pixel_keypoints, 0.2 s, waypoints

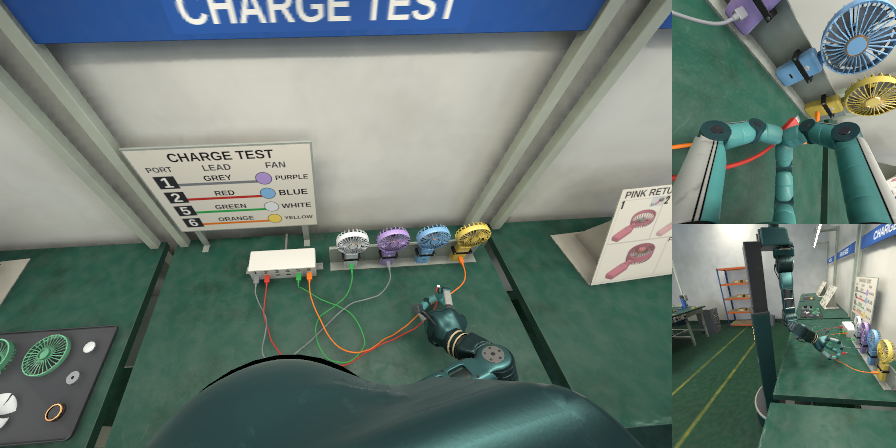R 281 197 741, 16 -43 89, 90 -31 -31, 1, tips 0 -10 137, 5 3 135, -9 5 137. Base. Head -28 52. Camera 764, 0 -62 -78

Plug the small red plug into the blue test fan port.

R612634524595592523600589528t500513491i486492488m515492486 B500500500 E501500
